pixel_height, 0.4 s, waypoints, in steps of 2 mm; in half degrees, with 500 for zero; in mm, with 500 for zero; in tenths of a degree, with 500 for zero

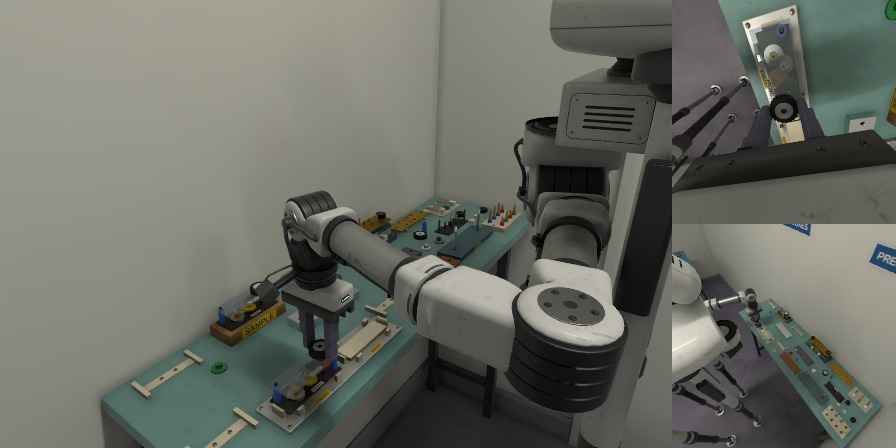R -48 467 613, -1 100 0, -78 0 63, 37. Base. Camera 1347, -2 39 92, 100 5 0

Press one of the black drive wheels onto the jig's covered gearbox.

R319347436500500500490 B500499500
